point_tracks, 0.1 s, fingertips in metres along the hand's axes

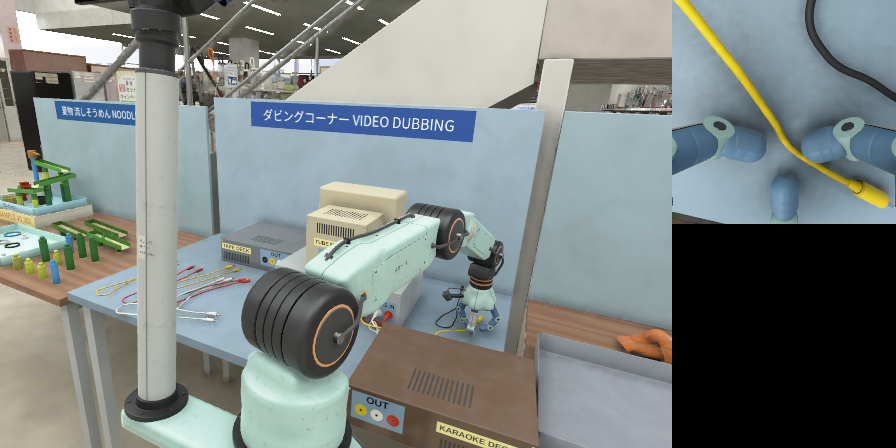R 400 309 1160, 0 94 34, 51 -29 81, 25, tips 0 -21 132, 18 10 133, -18 11 132. Base. Camera 622, 4 -96 -29
0: (478.3, 293.3, 1.119)
1: (471.3, 333.8, 1.141)
2: (475.0, 325.9, 1.178)
3 thumb: (0.000, -0.021, 0.132)
4 index: (0.018, 0.010, 0.133)
5 middle: (-0.018, 0.011, 0.132)
base: (0.000, 0.000, 0.000)

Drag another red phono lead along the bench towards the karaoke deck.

0: (477.8, 290.4, 1.126)
1: (471.0, 330.7, 1.149)
2: (474.6, 322.9, 1.186)
3 thumb: (0.000, -0.021, 0.133)
4 index: (0.018, 0.010, 0.132)
5 middle: (-0.018, 0.010, 0.132)
